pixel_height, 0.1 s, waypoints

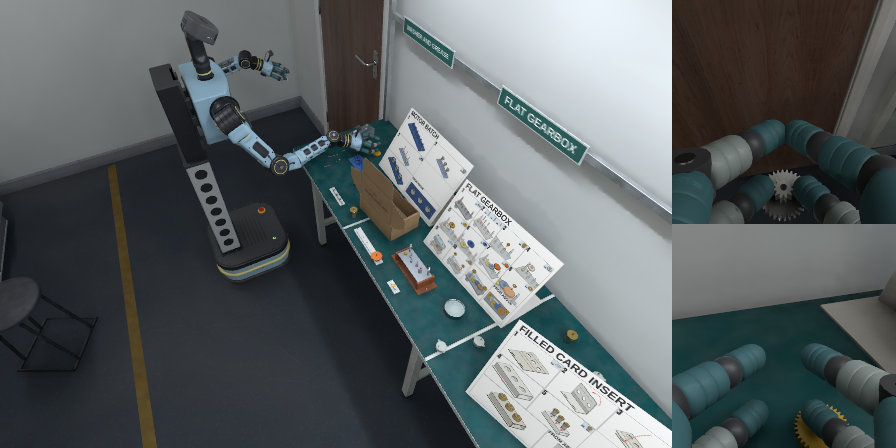R 140 1220 1520, 95 28 12, 12 -1 -99, 19, tips 19 -18 131, 19 17 131, -19 18 131, -19 -18 131. L -320 1102 1988, 83 51 22, 25 0 -97, 0, tips 19 7 131, 19 -7 131, -19 -14 131, -19 13 131. Base. Camera 1259, -3 76 64, 100 4 0

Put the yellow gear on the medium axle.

R376143044501501502501t500500500i500500500m500500501r500500501 L285073157500499500501t500499500i500503500m500502499r500497500 B500501500
